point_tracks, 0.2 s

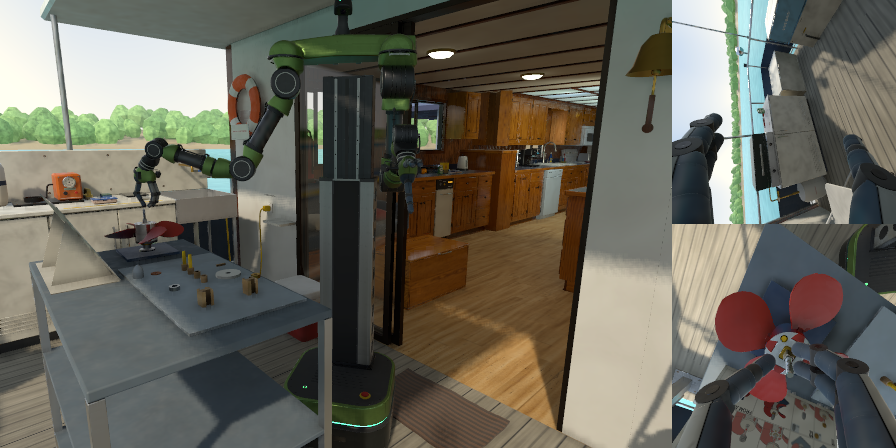R -782 -87 1685, 1 98 19, 97 4 -25, 18, tips 0 -18 146, 12 17 147, -12 17 147. L 224 -109 1184, -1 54 -84, 0 84 54, 126, tips 0 75 145, 12 -74 147, -12 -74 147. Base. Camera 456, 0 -98 -20
0: (143.3, 172.9, 1.662)
1: (142.3, 201.9, 1.690)
2: (150.1, 202.2, 1.681)
3: (0.000, -0.018, 0.146)
4: (0.012, 0.017, 0.147)
5: (-0.012, 0.017, 0.147)
10: (406.4, 168.0, 1.284)
11: (409.6, 207.3, 1.223)
12: (414.7, 162.5, 1.144)
13: (0.000, 0.075, 0.145)
14: (0.012, -0.074, 0.147)
15: (-0.012, -0.074, 0.147)
base: (0.000, 0.000, 0.000)

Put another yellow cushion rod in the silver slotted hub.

0: (143.8, 171.4, 1.655)
1: (142.7, 200.5, 1.683)
2: (150.8, 200.8, 1.673)
5: (-0.012, 0.018, 0.147)
10: (406.4, 167.9, 1.284)
11: (409.6, 207.3, 1.223)
12: (414.8, 162.6, 1.144)
